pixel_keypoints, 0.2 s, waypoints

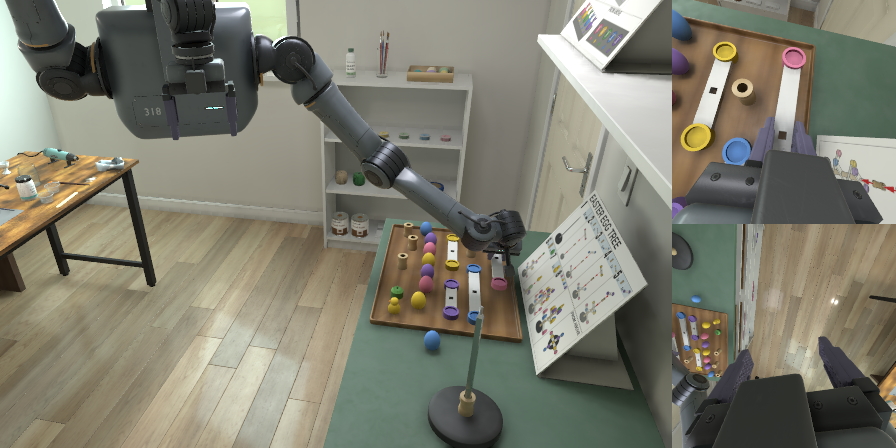R -244 -175 939, 1 88 48, -99 9 -14, 94. L 455 87 1428, 15 37 91, 98 9 -20, 28. Base. Camera 816, -1 -88 -48

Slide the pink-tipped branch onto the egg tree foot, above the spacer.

R359259500 L665512484666536485654534485 B500500500
